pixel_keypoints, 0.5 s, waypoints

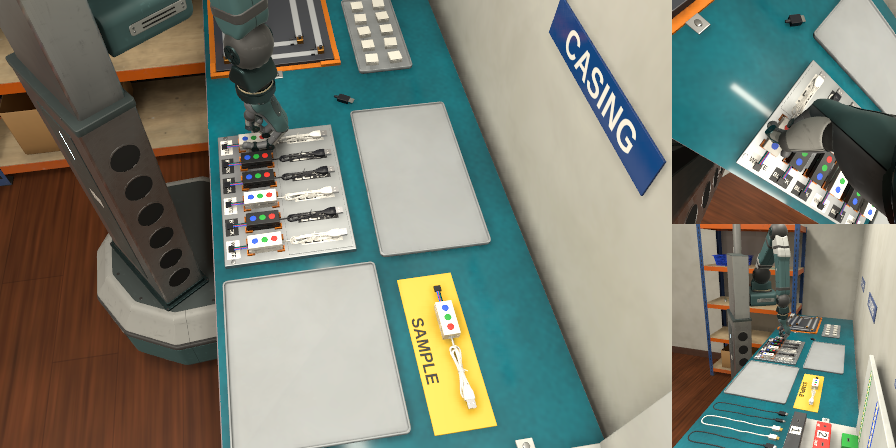R -166 -153 1100, -59 50 63, 80 28 53, 0, tips 45 62 110, 21 42 63, 5 45 117. Base. Camera 846, -1 -57 -82

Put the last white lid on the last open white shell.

R445314494405372495414377495t514502493i500500501m500501501 B500500500
